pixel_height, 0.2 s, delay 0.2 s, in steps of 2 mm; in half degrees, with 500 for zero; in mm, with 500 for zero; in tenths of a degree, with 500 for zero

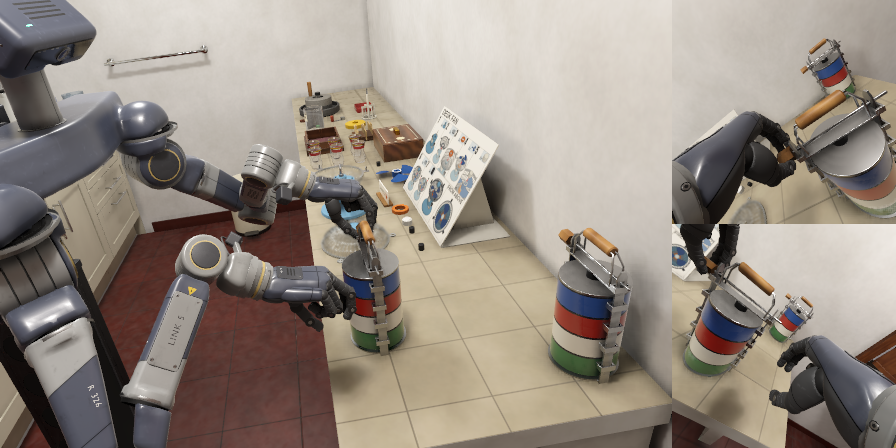R -68 501 640, 34 94 5, 93 -34 14, 37, tips 15 21 125, 24 73 126, 7 73 126, -10 40 66, -21 40 59. L -1 460 864, 34 94 1, -94 34 -9, 15, tips 15 -30 124, 24 -60 125, 7 -60 125, -10 -40 59, -21 -39 53. Base. Camera 1471, -5 46 89, 99 12 0

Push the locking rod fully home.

R330316485500500500501t500499500r500500500l500500500 L361227505500500500485t502481494i498510496m499508496r499498498l500499499 B500500500
